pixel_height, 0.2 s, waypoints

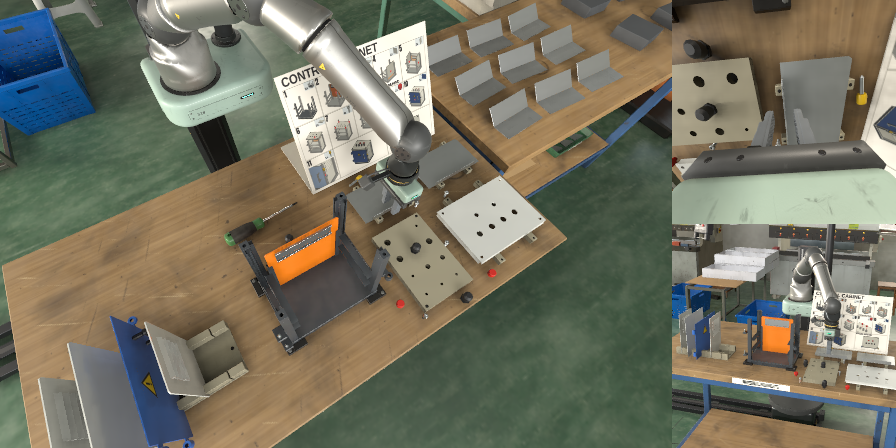R 148 697 433, 0 100 0, -53 0 85, 28. Base. Camera 750, 2 88 47, 100 -2 0

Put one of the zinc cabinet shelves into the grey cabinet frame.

R389206038 B500500500
